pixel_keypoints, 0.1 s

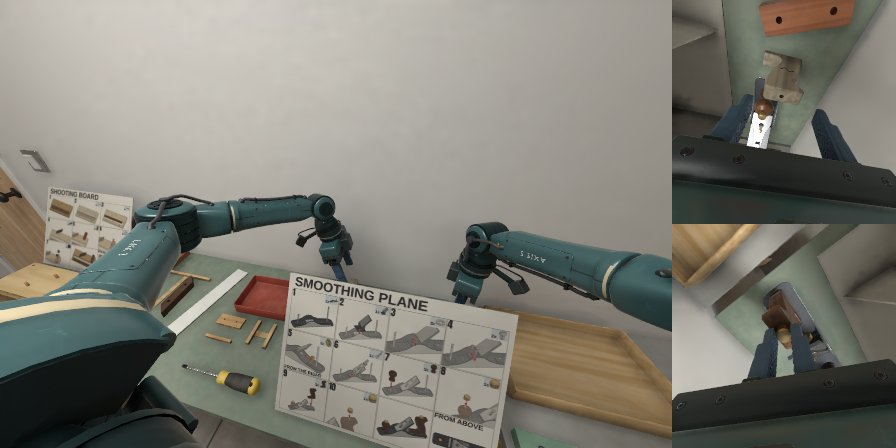R 311 205 569, 0 85 52, -59 43 -69, 17. L 29 133 642, 33 84 42, 24 -51 83, 70. Base. Camera 599, 0 -85 -53

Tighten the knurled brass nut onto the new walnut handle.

R635566501622616489619622513 L495517500 B500500500
